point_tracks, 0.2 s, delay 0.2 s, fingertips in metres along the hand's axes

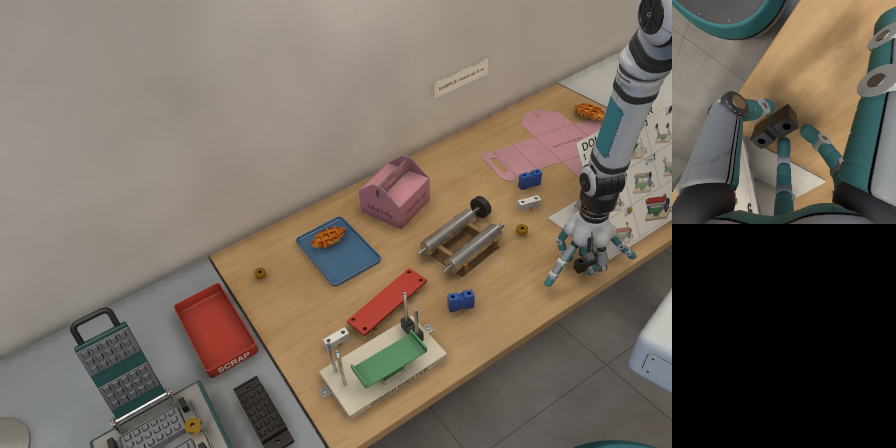R 581 87 1343, 13 72 69, -29 -63 72, 43, tips 0 -30 147, 112 -37 129, 17 24 147, -17 24 147, -105 -34 136. Base. Camera 1846, -13 -72 -69
0: (590.4, 223.4, 1.261)
1: (589.6, 269.1, 1.321)
2: (573.5, 250.8, 1.366)
3 thumb: (0.000, -0.030, 0.147)
4 index: (0.112, -0.037, 0.129)
5 middle: (0.017, 0.024, 0.147)
6 ring: (-0.017, 0.024, 0.147)
7 little: (-0.105, -0.034, 0.136)
base: (0.000, 0.000, 0.000)

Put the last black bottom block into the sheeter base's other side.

0: (590.5, 223.4, 1.261)
1: (589.0, 268.3, 1.322)
2: (574.1, 251.3, 1.364)
3 thumb: (0.000, -0.026, 0.147)
4 index: (0.112, -0.036, 0.130)
5 middle: (0.016, 0.021, 0.147)
6 ring: (-0.016, 0.021, 0.147)
7 little: (-0.113, -0.037, 0.129)
